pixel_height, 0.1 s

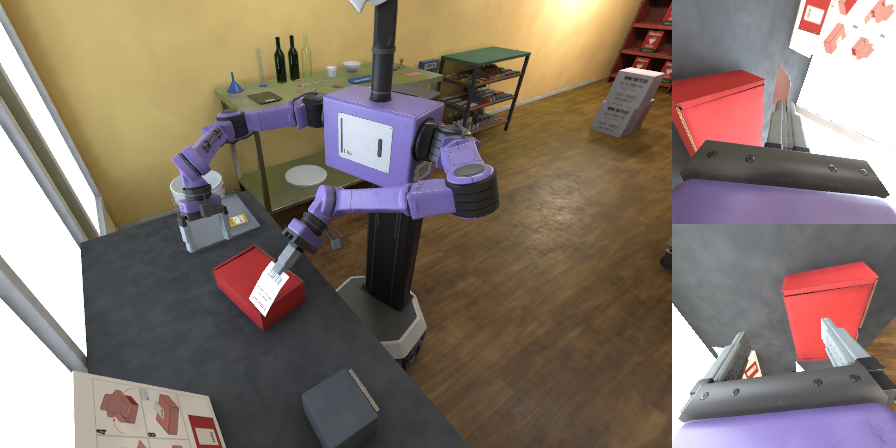R -356 580 696, 7 95 -30, 70 17 69, 94. L -147 581 585, -60 58 -55, -43 -82 -39, 0. Base. Camera 763, -1 61 80, 100 2 0

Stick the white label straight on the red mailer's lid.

R208239184500500500500 L265255179500496500499 B500500500
